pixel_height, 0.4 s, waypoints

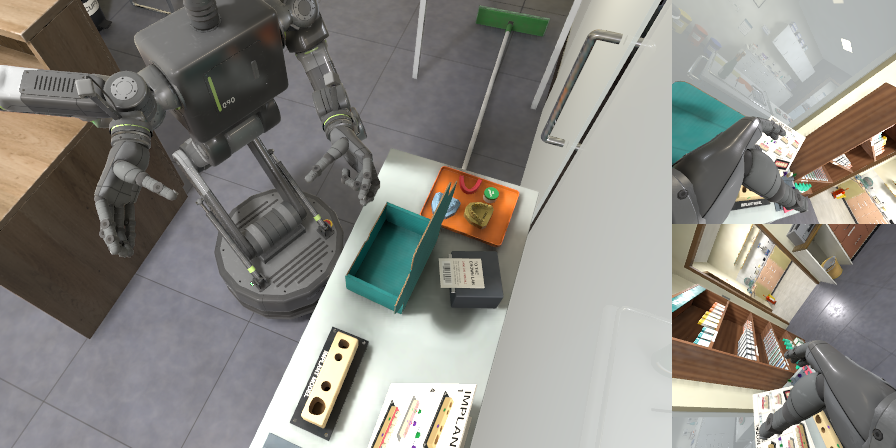R -326 614 375, 65 10 -76, -73 36 -58, 96, tips 15 -12 123, 21 106 124, 4 106 125, -13 107 122, -28 104 102. L -37 756 526, -42 4 -90, -91 -2 42, 96, tips 15 9 124, 24 -100 125, 6 -103 125, -10 -40 67, -21 -39 60. Base. Camera 1135, -5 86 51, 100 5 0

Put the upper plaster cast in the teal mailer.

R143219522500500500500 L374175343518515474488t500493501i500504500m500505500r500499499l500500499 B500500500
